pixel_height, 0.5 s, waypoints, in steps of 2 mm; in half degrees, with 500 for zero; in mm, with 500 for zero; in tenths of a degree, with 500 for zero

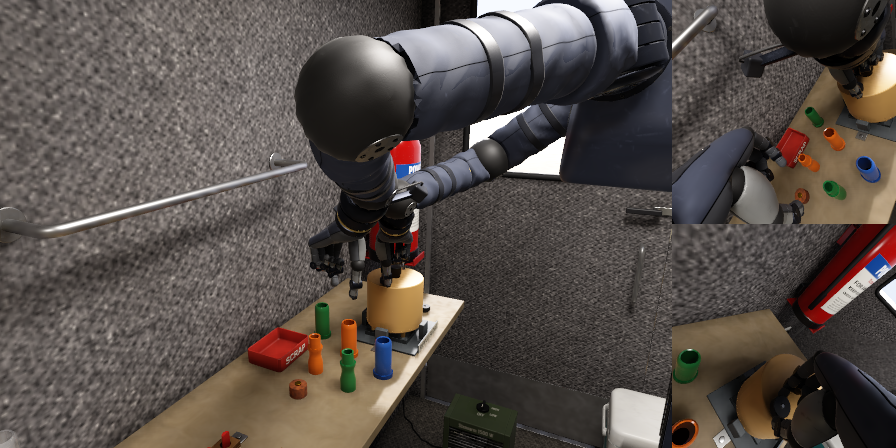R 99 393 959, -1 100 0, 8 0 100, 10, tips 10 29 124, 16 64 125, 7 44 63, -10 41 57, -22 42 51. L 8 328 770, 0 100 0, 52 0 -86, 29, tips 15 -17 124, 15 -77 125, 6 -44 74, -10 -40 66, -21 -39 60. Base. Camera 1305, 0 27 96, 100 2 0

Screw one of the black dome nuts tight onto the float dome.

R385277456500513500507t503495500i500504500m500499501r500500500l500500501 L343284489500500500501t500500500i500500500m500500500r500500500l500500500 B500500500
